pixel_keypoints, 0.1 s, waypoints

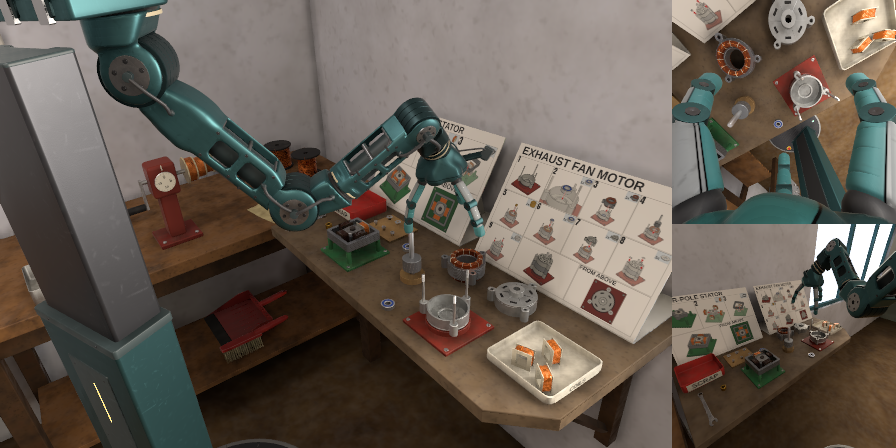R 231 -13 1024, 24 86 44, -48 50 -72, 148, tips 0 -84 153, 73 42 153, -73 42 153. Base. Camera 732, -9 -87 -49

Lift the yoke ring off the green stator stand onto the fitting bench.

R586400532609451529581508532
